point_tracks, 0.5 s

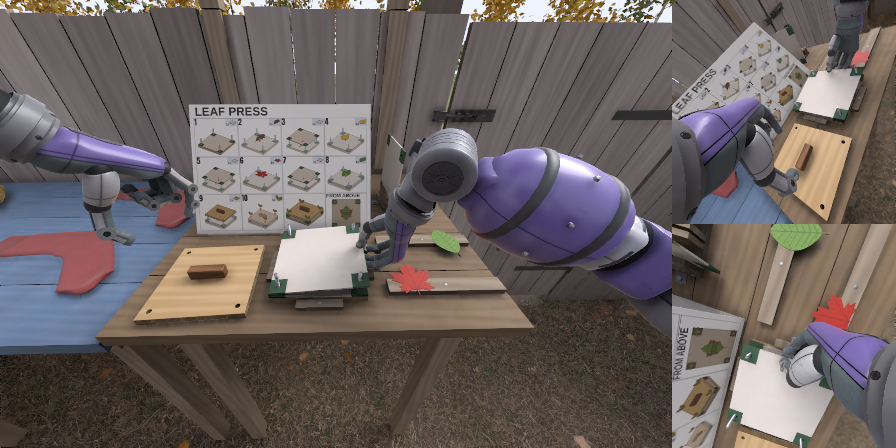R 34 37 436, -80 23 56, 54 70 48, 0, tips 21 61 113, 22 69 126, 4 68 125, -12 68 122. L -248 1 318, 0 82 57, -56 48 -68, 42, tips 15 -8 117, 15 -86 119, 6 -44 74, -10 -40 66. Base. Head 0 35. Camera 336, 0 -82 -57
0: (413.9, 228.9, 0.369)
1: (350.0, 238.6, 0.431)
2: (355.1, 245.4, 0.441)
3: (0.021, 0.061, 0.113)
4: (0.022, 0.069, 0.126)
5: (0.004, 0.068, 0.125)
6: (-0.012, 0.068, 0.122)
10: (112.2, 135.9, 0.249)
11: (134.9, 235.3, 0.297)
12: (182.8, 214.3, 0.339)
13: (0.015, -0.008, 0.117)
14: (0.015, -0.086, 0.119)
15: (0.006, -0.044, 0.074)
16: (-0.010, -0.040, 0.066)
base: (0.000, 0.000, 0.000)
head: (-0.001, 0.611)

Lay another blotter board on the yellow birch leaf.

0: (414.2, 229.7, 0.369)
1: (347.9, 236.0, 0.427)
2: (357.8, 249.1, 0.446)
3: (0.016, 0.034, 0.122)
4: (0.022, 0.068, 0.126)
5: (0.004, 0.064, 0.125)
6: (-0.012, 0.066, 0.121)
10: (112.5, 135.9, 0.249)
11: (135.1, 235.2, 0.297)
12: (183.0, 214.2, 0.339)
head: (0.000, 0.611)
